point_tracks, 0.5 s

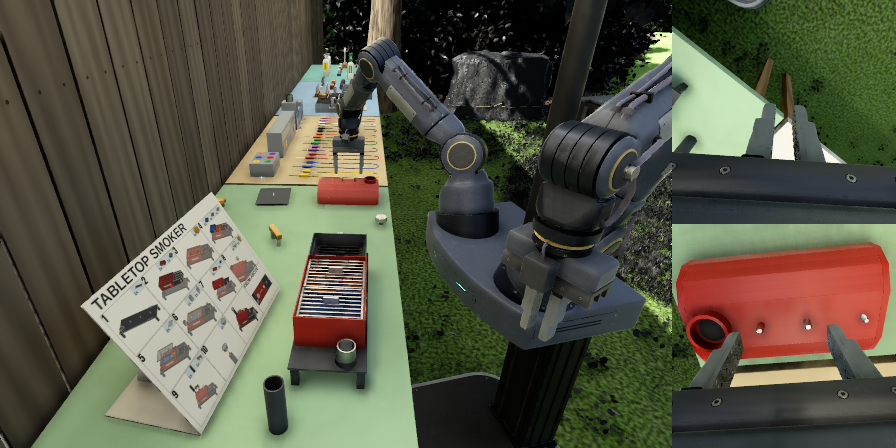R 46 -196 1531, 1 88 48, -100 -2 6, 79. L 260 129 542, 1 88 48, 55 40 -74, 16. Base. Camera 675, -1 -88 -48
0: (347.7, 136.9, 1.474)
1: (361.1, 169.3, 1.528)
2: (334.0, 169.0, 1.534)
10: (560.3, 243.5, 0.485)
11: (550.0, 331.2, 0.529)
12: (525.1, 315.4, 0.555)
base: (0.000, 0.000, 0.000)

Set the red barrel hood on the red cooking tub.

0: (347.8, 141.6, 1.479)
1: (361.1, 173.7, 1.534)
2: (334.1, 173.3, 1.540)
10: (560.6, 243.7, 0.484)
11: (550.3, 331.5, 0.529)
12: (525.3, 315.6, 0.555)
base: (0.000, 0.000, -0.001)
